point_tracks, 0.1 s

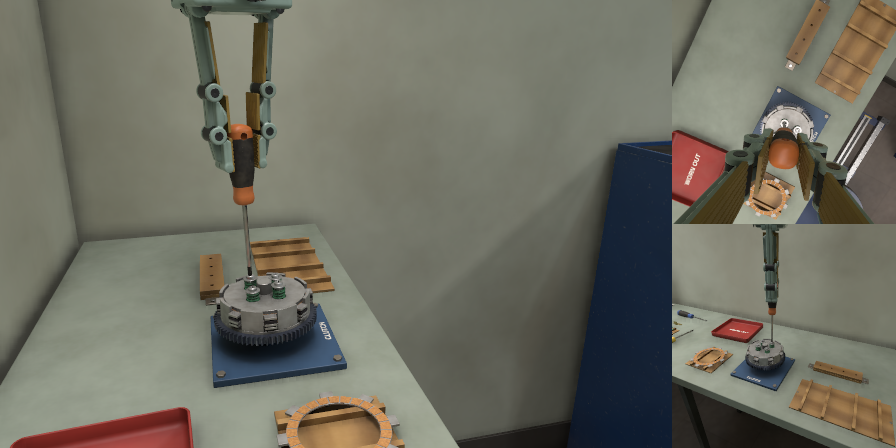R -120 -93 667, 0 95 32, 83 -18 53, 31. Base. Camera 395, 0 -95 -32
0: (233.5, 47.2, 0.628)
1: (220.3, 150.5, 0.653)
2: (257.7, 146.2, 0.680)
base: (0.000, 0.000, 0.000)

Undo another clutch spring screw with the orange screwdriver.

0: (233.4, 49.0, 0.627)
1: (227.1, 152.8, 0.649)
2: (250.9, 147.6, 0.681)
